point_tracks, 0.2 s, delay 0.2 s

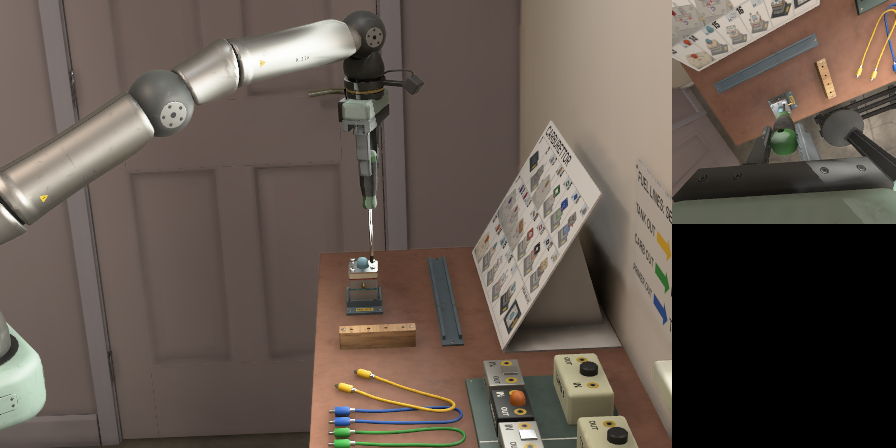R 56 -100 1901, 6 93 35, -34 35 -87, 33. Base. Camera 845, -5 -93 -35
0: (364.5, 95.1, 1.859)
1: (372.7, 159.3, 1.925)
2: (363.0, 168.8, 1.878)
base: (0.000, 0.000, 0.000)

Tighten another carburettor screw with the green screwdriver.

0: (364.8, 100.8, 1.863)
1: (369.9, 165.1, 1.927)
2: (366.4, 173.8, 1.884)
